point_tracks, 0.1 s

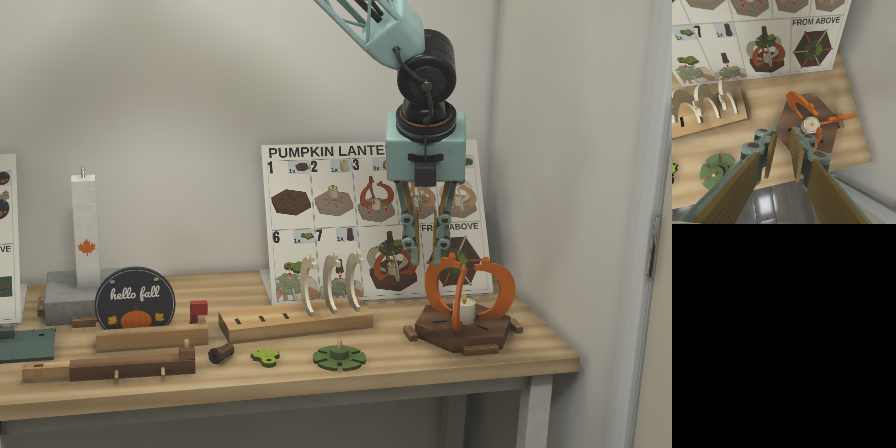R 147 40 1695, 5 78 62, 99 1 -10, 21. Camera 728, 2 -95 -31
0: (425.1, 188.6, 1.621)
1: (412.5, 247.3, 1.697)
2: (437.6, 247.7, 1.693)

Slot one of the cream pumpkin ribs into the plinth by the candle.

0: (402.8, 179.8, 1.641)
1: (386.6, 238.2, 1.716)
2: (411.2, 237.5, 1.718)
